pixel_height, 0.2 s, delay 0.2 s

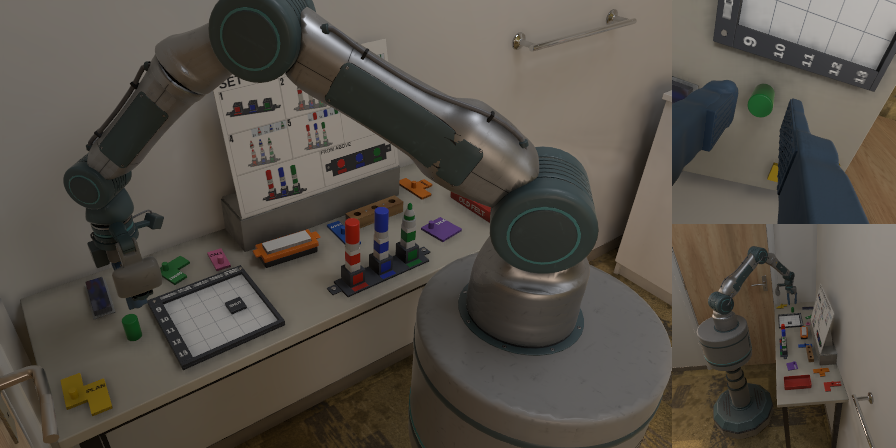R -368 685 768, 1 100 0, 54 0 -84, 38. Base. Camera 784, -1 57 82, 100 2 0

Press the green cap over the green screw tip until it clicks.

R126314070500500501500 B500500500
